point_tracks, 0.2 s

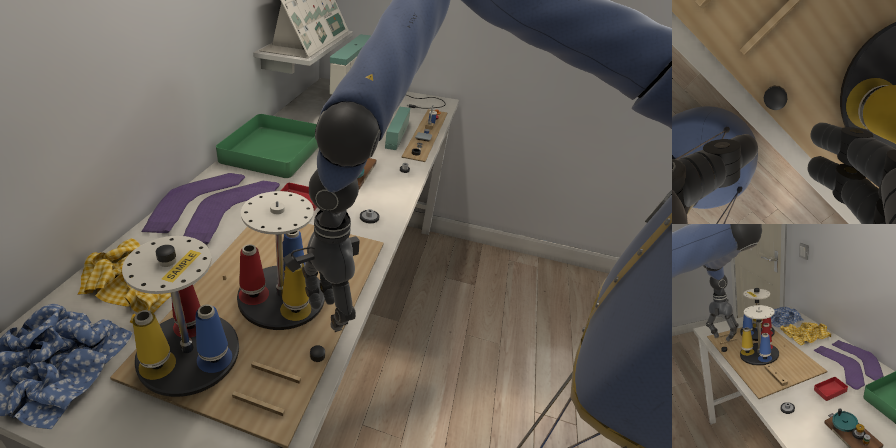R -12 159 870, -3 81 59, -41 -54 73, 42, tips 0 -33 177, 15 31 178, -15 31 178. Base. Camera 1503, 4 -81 -58
0: (330.3, 258.8, 0.800)
1: (335.5, 319.6, 0.847)
2: (322.2, 297.0, 0.893)
3: (0.000, -0.033, 0.177)
4: (0.015, 0.031, 0.178)
5: (-0.015, 0.031, 0.178)
base: (0.000, 0.000, 0.000)

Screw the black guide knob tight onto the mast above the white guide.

0: (322.1, 272.9, 0.795)
1: (328.2, 333.3, 0.843)
2: (314.8, 309.9, 0.888)
3: (0.000, -0.034, 0.177)
4: (0.015, 0.032, 0.178)
5: (-0.015, 0.032, 0.178)
